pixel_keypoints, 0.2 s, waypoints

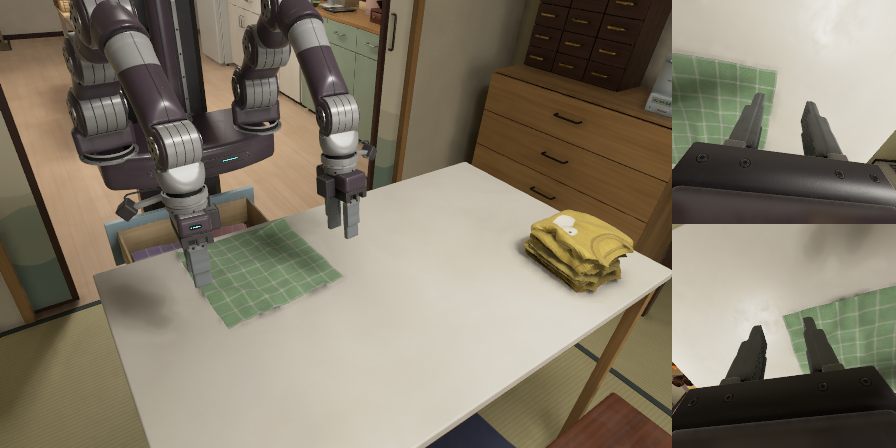R -234 81 778, 1 89 46, -47 -40 78, 44. L 13 5 908, 5 89 46, 61 34 -72, 44. Base. Camera 1420, 4 -83 -56

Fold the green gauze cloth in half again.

R357471527369578525365550526 L497425499512515503489500498
